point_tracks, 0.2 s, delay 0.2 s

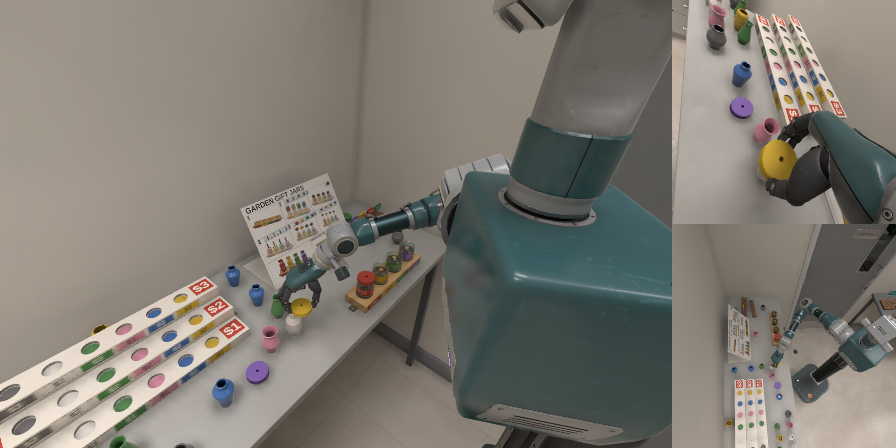R -92 218 862, -4 86 51, -98 7 -18, 48, tips 15 15 124, 24 79 125, 5 78 125, -10 42 56, -22 42 51. Base. Camera 780, 3 -85 -53
0: (299.8, 269.1, 0.800)
1: (313.2, 302.6, 0.868)
2: (287.8, 305.4, 0.856)
3: (0.015, 0.015, 0.124)
4: (0.024, 0.079, 0.125)
5: (0.005, 0.078, 0.125)
6: (-0.010, 0.042, 0.056)
7: (-0.022, 0.042, 0.051)
base: (0.000, 0.000, 0.000)

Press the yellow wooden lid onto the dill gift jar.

0: (309.1, 263.5, 0.818)
1: (319.1, 297.1, 0.884)
2: (299.7, 299.3, 0.875)
3: (0.020, 0.061, 0.108)
4: (0.022, 0.054, 0.119)
5: (0.005, 0.055, 0.118)
